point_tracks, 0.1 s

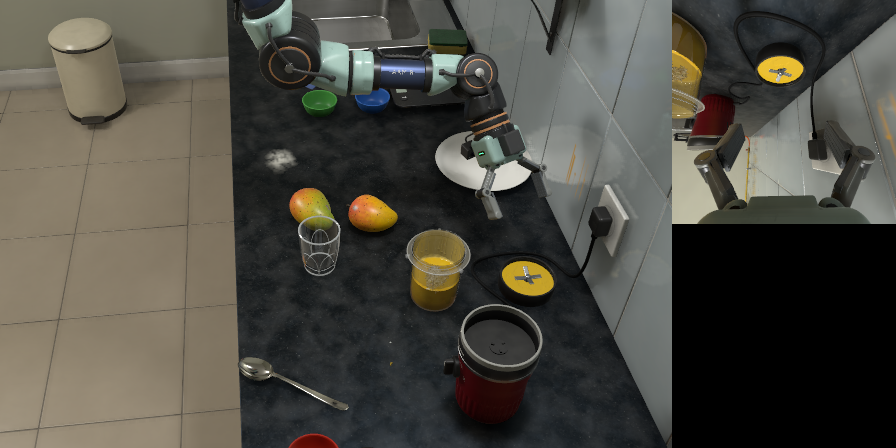R 311 -27 1290, 36 93 6, 86 -36 38, 96. Camera 1004, 0 -73 -68
0: (495.5, 139.7, 1.283)
1: (493.7, 218.9, 1.268)
2: (546.5, 194.8, 1.312)

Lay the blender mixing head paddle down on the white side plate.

0: (495.2, 141.2, 1.285)
1: (493.4, 220.3, 1.270)
2: (546.2, 196.1, 1.314)
